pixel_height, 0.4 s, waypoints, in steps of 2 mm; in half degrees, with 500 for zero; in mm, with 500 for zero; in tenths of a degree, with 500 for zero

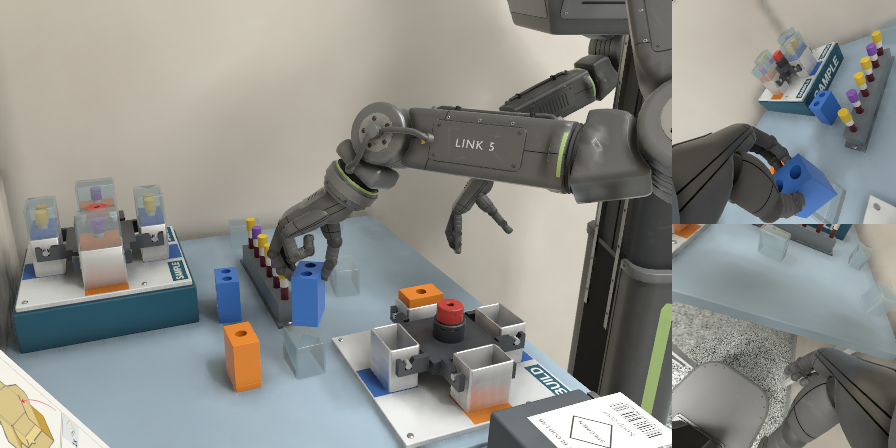R 272 449 1082, 38 90 -22, -92 39 0, 81, tips 13 -10 103, 18 89 104, 3 90 105, -11 90 102, -24 88 86. L -35 334 702, 0 100 1, 99 0 -14, 28, tips 13 -19 104, 20 -59 105, 6 -60 105, -8 -34 48, -18 -34 44. Base. Camera 1287, 0 36 93, 100 0 0

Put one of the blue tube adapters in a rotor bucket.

R482238419t500500500 L394278481499444499485t502483495i499510498m500509497r500500500l500500500
